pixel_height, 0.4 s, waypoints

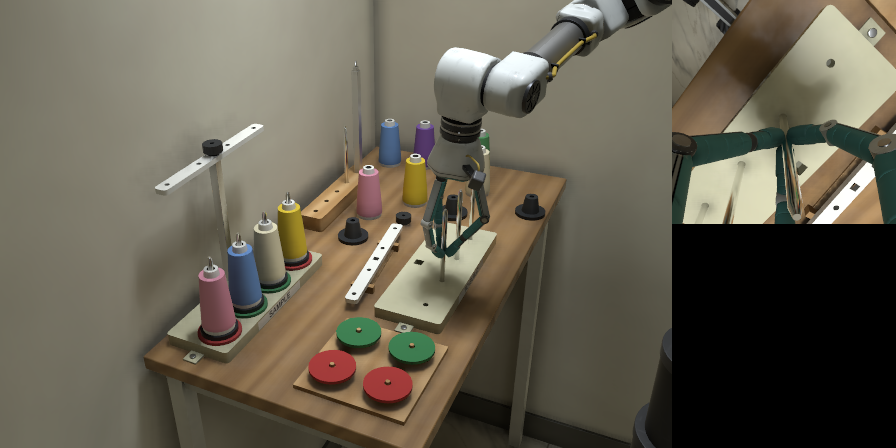R 153 633 1009, -7 100 3, -95 -7 30, 3, tips 0 -6 198, 7 5 198, -7 5 199. Base. Camera 714, -2 50 87, 100 4 0

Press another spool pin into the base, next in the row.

R444241095500500499505t500497500i502502500m497501500 B500500500
